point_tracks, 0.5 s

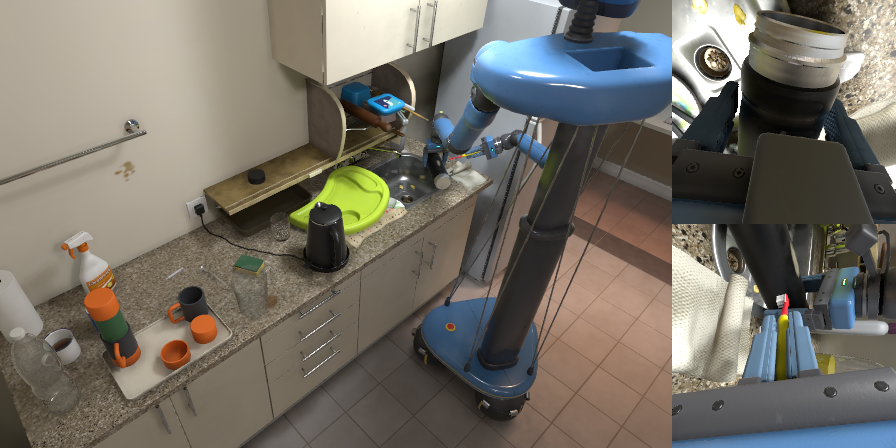R 613 -323 2220, -90 27 35, -42 -76 -50, 11. L 473 -294 2307, 0 76 65, 100 -6 6, 84. Base. Camera 2167, 0 -76 -65
0: (493.3, 144.8, 2.178)
1: (468.1, 156.1, 2.227)
2: (466.2, 150.5, 2.212)
10: (436.5, 140.3, 2.230)
11: (443.7, 161.5, 2.311)
12: (422.5, 162.5, 2.304)
base: (0.000, 0.000, 0.000)

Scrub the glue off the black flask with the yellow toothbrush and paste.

0: (482.1, 158.2, 2.192)
1: (455.2, 161.7, 2.217)
2: (455.3, 157.9, 2.204)
10: (436.5, 140.3, 2.229)
11: (441.6, 161.7, 2.310)
12: (424.5, 162.5, 2.304)
